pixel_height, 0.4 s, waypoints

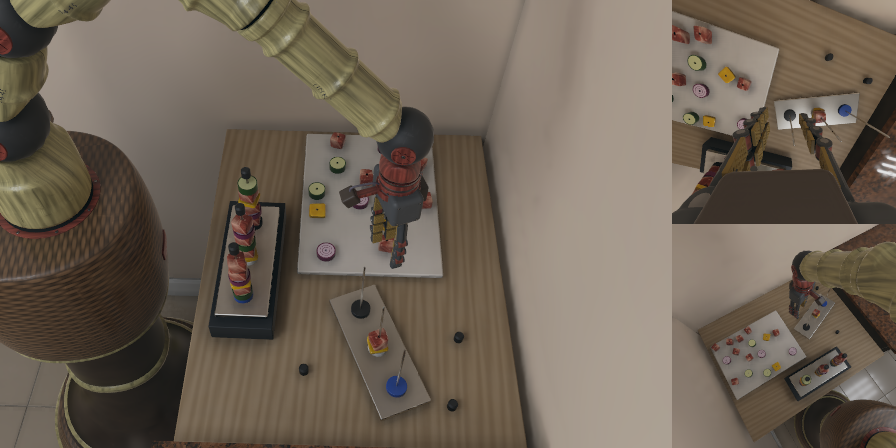R 107 946 636, 0 100 -1, 32 -1 -95, 49. Base. Camera 1138, 1 81 58, 100 -1 0

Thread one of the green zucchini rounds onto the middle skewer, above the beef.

R392204132501506499500 B500500500
